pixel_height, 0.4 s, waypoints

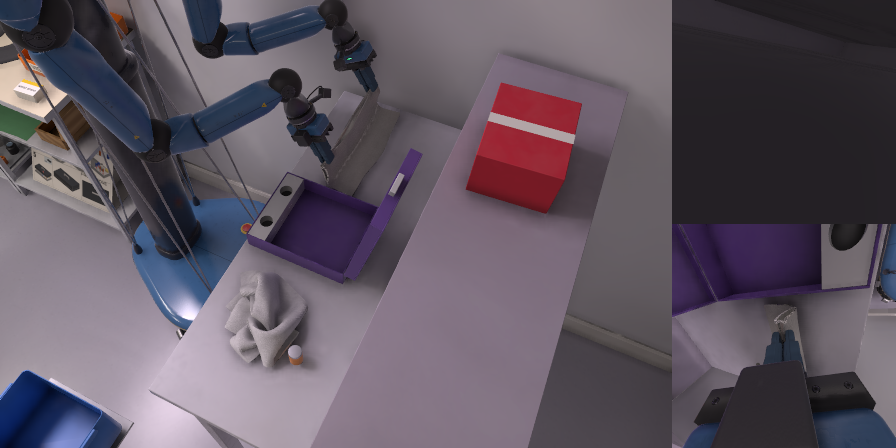R -31 1098 900, 39 90 -19, -81 44 39, 6. L 88 1098 1150, 46 86 -22, 77 -51 -38, 7. Base. Camera 1195, -1 84 54, 100 1 0

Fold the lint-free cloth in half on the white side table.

R311165040501500501499 L356095041505499509501 B500500500
